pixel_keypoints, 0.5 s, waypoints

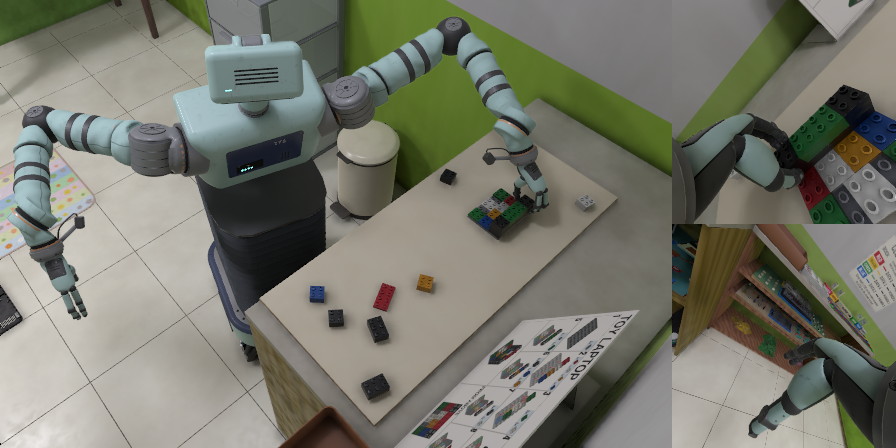R -577 161 1216, 0 60 80, 41 73 -55, 81, tips 13 -10 103, 18 89 104, 3 90 105. L 460 -50 1322, 0 61 79, -67 -58 45, 30, tips 12 -18 104, 20 -61 105, 5 -61 105. Base. Camera 1892, 0 -60 -80

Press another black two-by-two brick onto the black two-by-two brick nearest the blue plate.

R221563500 L702417499677457501697479497t501506501i500494500m500494501 B500500500
